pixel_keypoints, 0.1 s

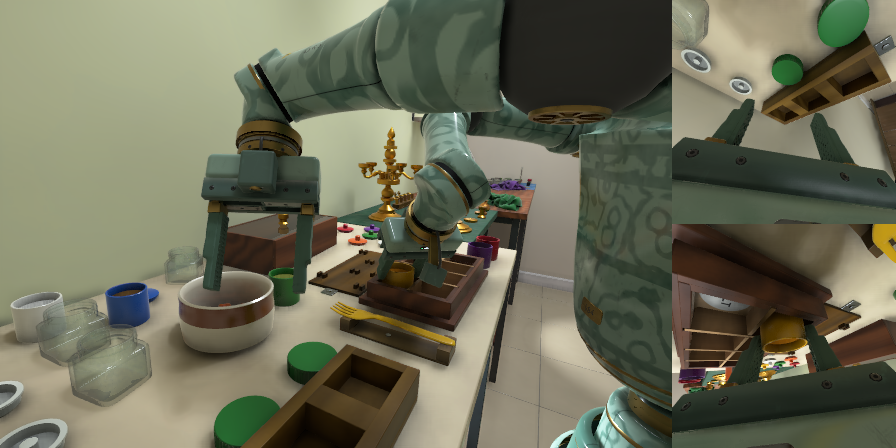R 108 79 589, -16 60 78, -98 2 -21, 52. L -76 52 328, -3 96 -29, 100 3 -1, 72. Base. Camera 265, 3 -97 -22

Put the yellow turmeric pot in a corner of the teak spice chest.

R587506500585567502538571498 L431410501 B500500500
